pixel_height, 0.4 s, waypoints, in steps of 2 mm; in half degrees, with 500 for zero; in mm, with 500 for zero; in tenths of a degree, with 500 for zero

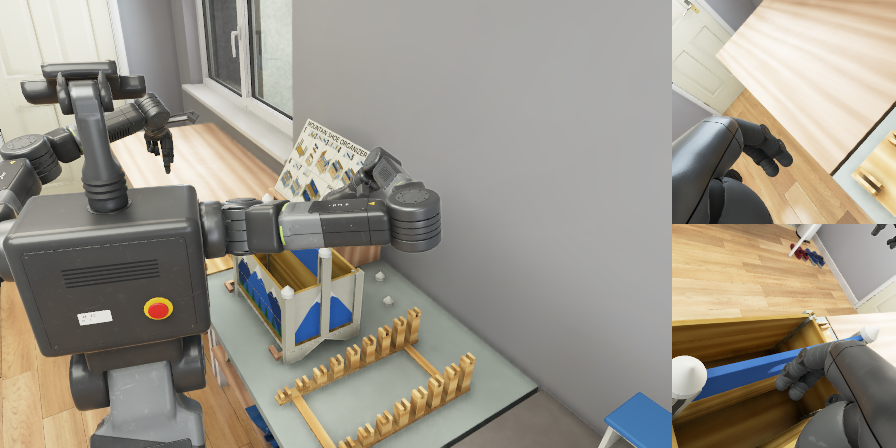R 19 610 1055, -1 100 1, -95 -2 30, 61, tips 14 9 124, 24 84 125, 6 84 125, -10 39 65, -22 39 58. L -482 545 1308, -2 100 2, 28 3 -96, 60, tips 15 -9 124, 24 -84 125, 6 -84 125, -10 -40 66, -21 -39 59. Base. Camera 1719, 2 49 87, 100 -4 0

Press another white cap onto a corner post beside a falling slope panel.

R343234510500514499501t500500500i500501500m500500500r500501500l500500501 L167163586500500500499t500500500i500500500m500499500r500500500l500500500 B500500500
